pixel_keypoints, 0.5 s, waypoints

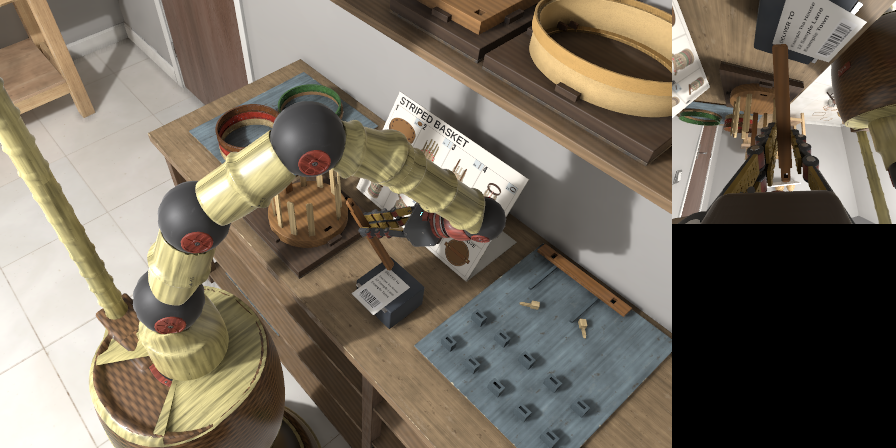R 77 5 1295, -72 5 69, -47 70 -54, 21. Base. Camera 1223, -3 -64 -77

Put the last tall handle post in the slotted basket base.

R536503562505457541498464552 B500500500
